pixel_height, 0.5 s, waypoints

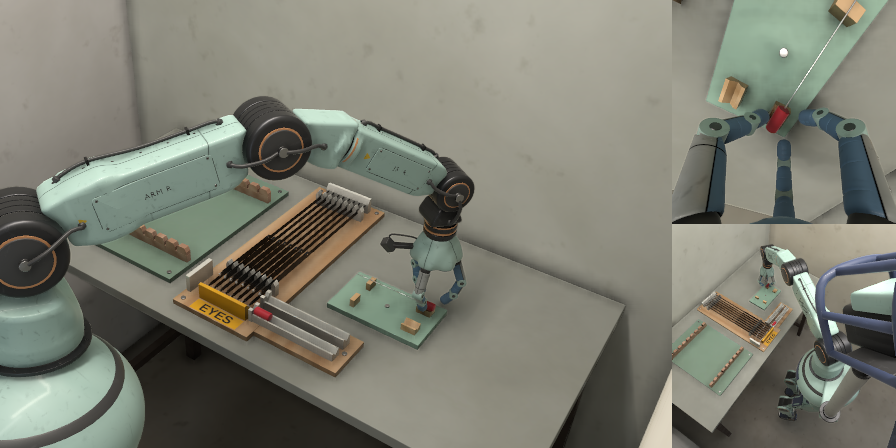R 222 957 1128, 0 100 0, 54 0 84, 40, tips 0 -28 147, 24 14 146, -24 14 147. Base. Camera 989, 3 58 82, 100 -5 0

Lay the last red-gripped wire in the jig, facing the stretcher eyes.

R428298024500500500498t500502500i498499500m502498500
